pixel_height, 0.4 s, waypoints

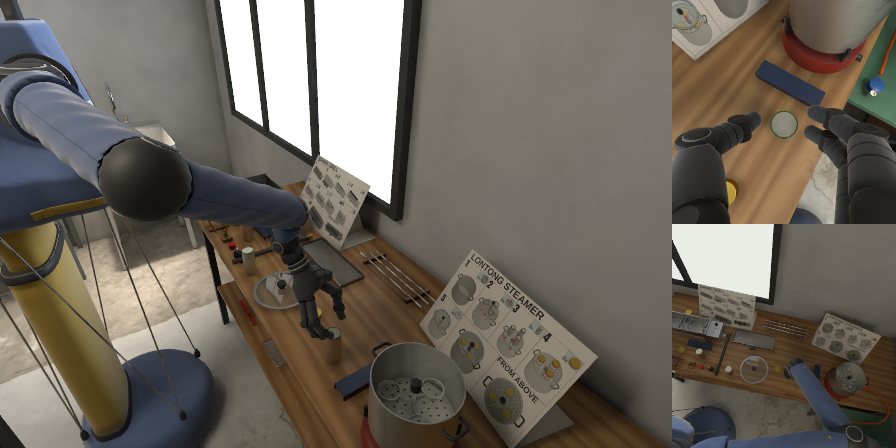R -20 771 756, 45 85 -27, -51 0 -86, 59, tips 0 -42 176, 15 40 178, -15 40 178. Base. Camera 916, -1 51 86, 100 1 0

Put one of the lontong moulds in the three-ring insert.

R331331107500500500483t500509500i500490500m500490500 B500500500
